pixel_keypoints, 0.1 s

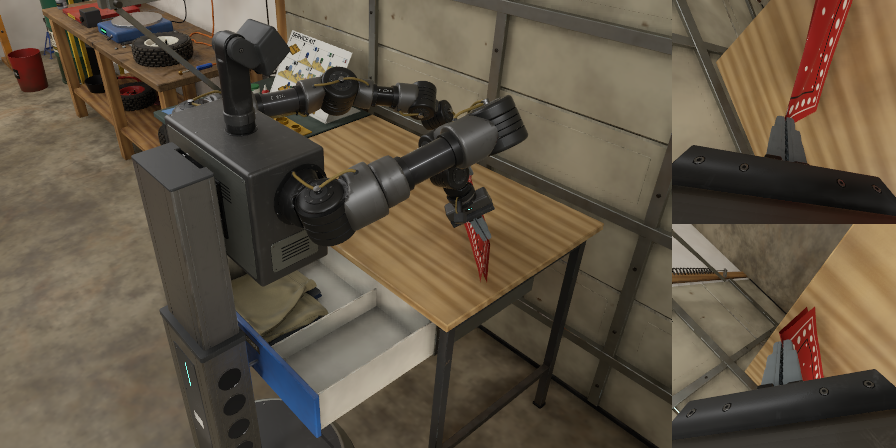R 382 27 1545, 53 71 46, -85 42 32, 2. L 391 -156 1787, 52 72 46, -85 42 32, 1. Base. Camera 1226, -3 -83 -56

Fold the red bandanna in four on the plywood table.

R626462502649512501644516500 L615373501631422499634419501 B500500500
